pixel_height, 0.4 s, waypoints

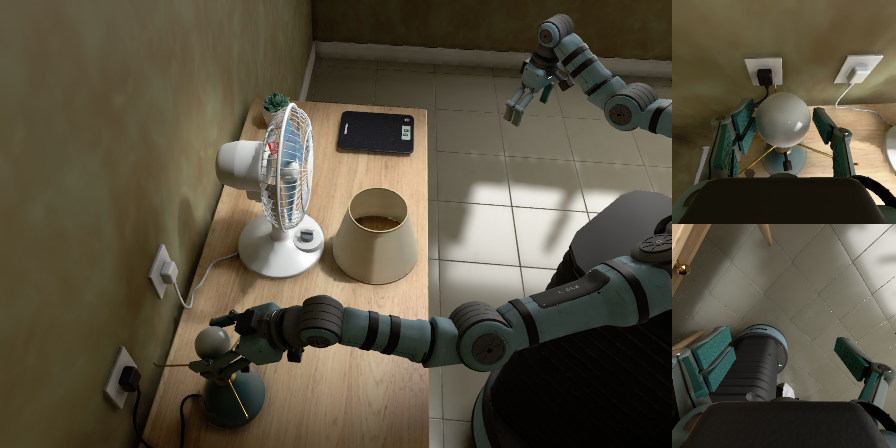R 500 887 1117, 0 100 0, 78 0 63, 120. L -211 826 417, -82 56 12, 14 0 99, 74. Camera 1047, 0 77 64, 100 0 0

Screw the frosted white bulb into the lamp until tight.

R526111159500500500500 L210346222498437511500
